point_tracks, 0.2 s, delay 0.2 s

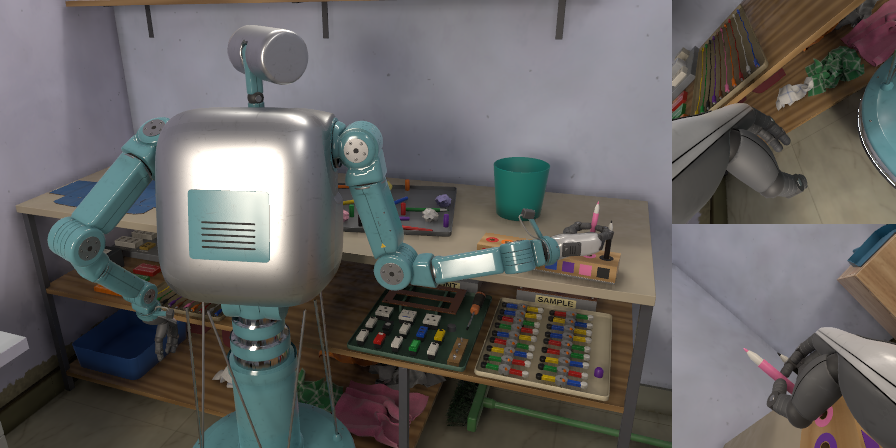R 599 7 1450, 61 -37 70, 79 19 -59, 0, tips 19 35 106, 19 56 108, 6 44 63. L -474 357 1755, -1 99 14, -20 13 -97, 46, tips 15 -16 124, 21 -77 125, 4 -77 125. Base. Camera 1456, -4 -92 -38
0: (576.7, 246.4, 1.366)
1: (590.1, 225.0, 1.456)
2: (599.0, 226.7, 1.444)
3: (0.019, 0.035, 0.106)
4: (0.019, 0.056, 0.108)
5: (0.006, 0.044, 0.063)
10: (164.0, 309.2, 1.739)
11: (159.5, 355.0, 1.723)
12: (170.5, 347.2, 1.787)
13: (0.015, -0.016, 0.124)
14: (0.021, -0.077, 0.125)
15: (0.004, -0.077, 0.125)
base: (0.000, 0.000, 0.000)

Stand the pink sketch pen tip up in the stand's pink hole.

0: (576.3, 249.1, 1.369)
1: (589.7, 227.5, 1.458)
2: (598.6, 229.2, 1.447)
3: (0.019, 0.047, 0.100)
4: (0.022, 0.041, 0.097)
10: (163.8, 309.2, 1.739)
11: (159.3, 354.9, 1.723)
12: (170.4, 347.1, 1.787)
14: (0.021, -0.078, 0.125)
